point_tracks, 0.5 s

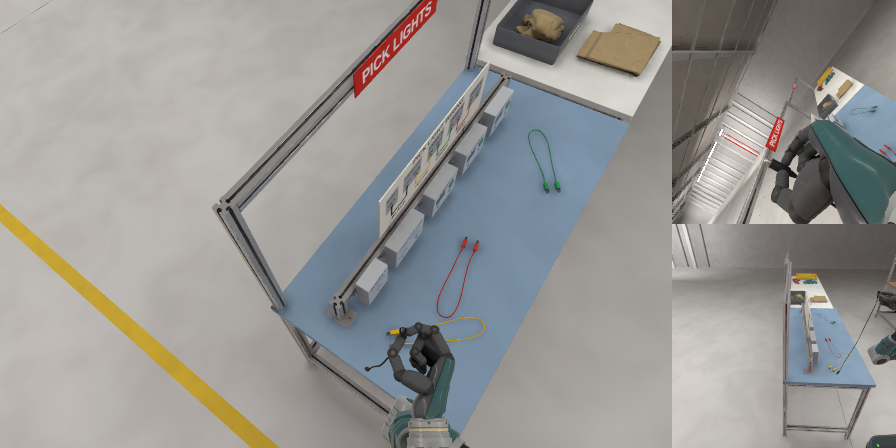R 105 173 714, -61 -72 34, 80 -56 24, 1, tips 18 34 106, 19 56 108, 6 45 63, -10 43 56, -22 42 50. Base. Camera 2252, -9 -50 -86
0: (451.4, 392.5, 0.673)
1: (395.0, 333.7, 0.711)
2: (404.8, 325.8, 0.716)
3: (0.018, 0.034, 0.106)
4: (0.019, 0.056, 0.108)
5: (0.006, 0.045, 0.063)
6: (-0.010, 0.043, 0.056)
7: (-0.022, 0.042, 0.050)
base: (0.000, 0.000, 0.000)

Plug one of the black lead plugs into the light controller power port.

0: (448.7, 395.2, 0.671)
1: (392.5, 335.9, 0.709)
2: (401.9, 328.3, 0.714)
3: (0.018, 0.041, 0.104)
4: (0.020, 0.048, 0.104)
7: (-0.022, 0.042, 0.051)
base: (-0.008, -0.019, -0.004)
